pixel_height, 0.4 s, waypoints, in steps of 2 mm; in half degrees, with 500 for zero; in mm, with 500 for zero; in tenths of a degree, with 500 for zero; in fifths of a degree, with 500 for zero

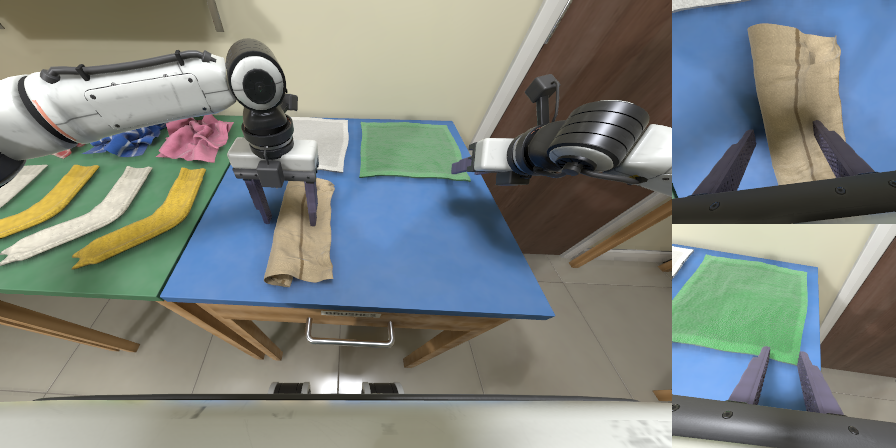R 297 326 417, 3 71 70, 100 0 -4, 41. L -95 362 304, 0 100 0, 100 0 -7, 84. Base. Head 0 52. Camera 1178, 0 78 62, 100 0 0

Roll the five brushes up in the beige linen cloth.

R467167426 L289216408500500500494 B500500500 E501500
